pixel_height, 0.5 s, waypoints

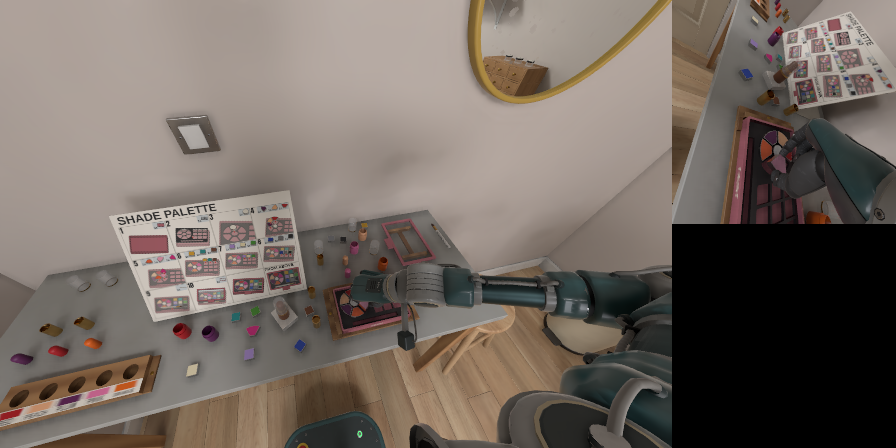R 74 581 267, 5 98 21, -96 -2 28, 11, tips 15 28 124, 15 65 126, 7 44 71, -10 41 63, -22 39 57. Base. Camera 629, 0 72 69, 100 0 0

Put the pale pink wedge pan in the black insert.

R363302039500500500489t500504500i500497500m500500500r500500500l501500501 B499500500
